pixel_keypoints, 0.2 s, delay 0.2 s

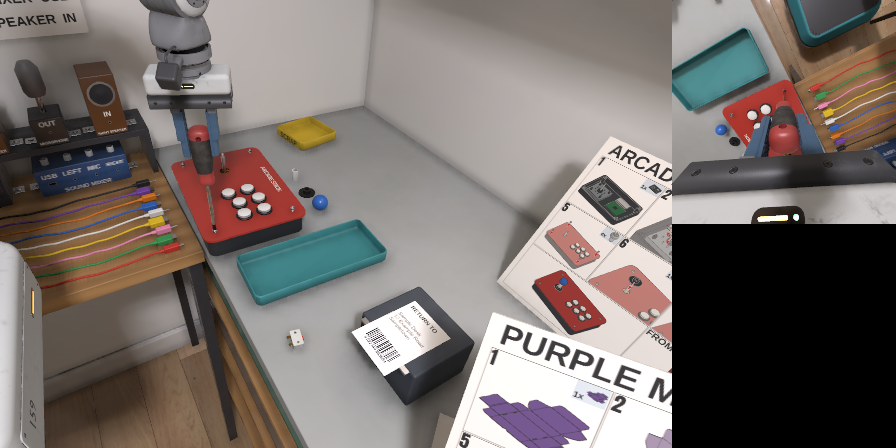R -209 -119 648, -6 76 64, -99 6 -15, 31. Base. Camera 554, 6 -77 -63

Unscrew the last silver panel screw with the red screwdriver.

R352270504374377519356393486 B500500500
